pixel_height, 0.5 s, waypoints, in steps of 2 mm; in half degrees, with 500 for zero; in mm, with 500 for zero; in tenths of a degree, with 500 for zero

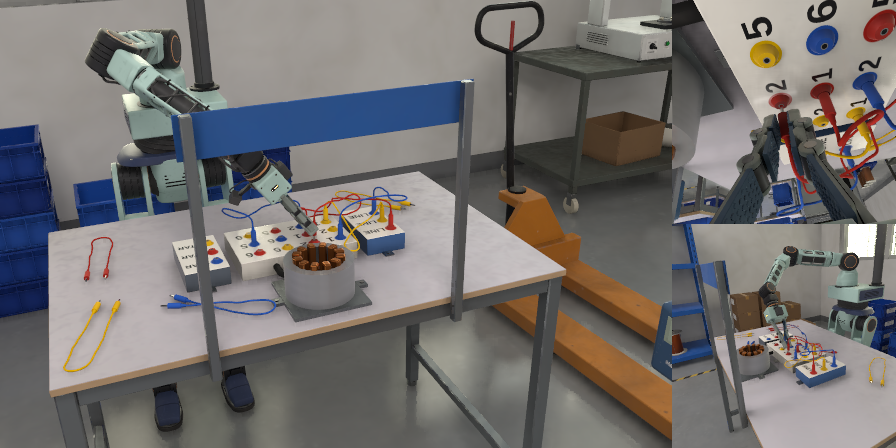R -84 653 1446, 53 81 23, -40 0 92, 11. Base. Camera 1546, -1 41 91, 100 3 0

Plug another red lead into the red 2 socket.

R306228442501500499494 B500500500
